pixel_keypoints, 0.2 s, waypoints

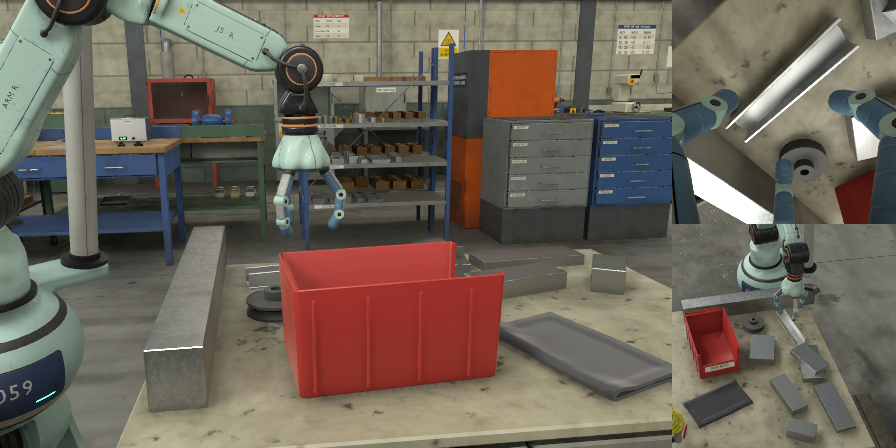R -56 -3 1001, 2 98 22, 53 17 -83, 85, tips 0 -51 146, 43 25 146, -43 25 146. Camera 325, -1 -97 -22

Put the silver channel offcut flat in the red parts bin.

R466405499458500506478520492t500500500i500500500m500500500
